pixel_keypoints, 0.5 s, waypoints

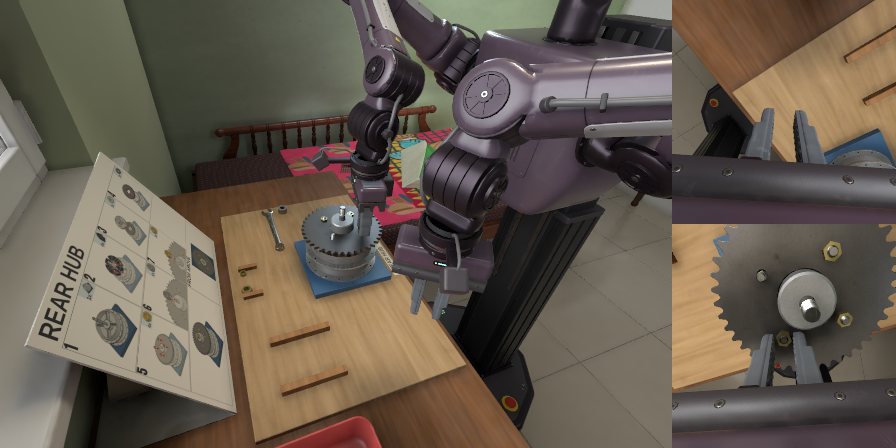R 56 4 680, -2 79 61, -10 -61 79, 18. L 128 117 480, -2 79 61, -96 -20 22, 19. Base. Camera 552, 2 -79 -61

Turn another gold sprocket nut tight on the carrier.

R530422504530506513522495495 L607526500 B500500500
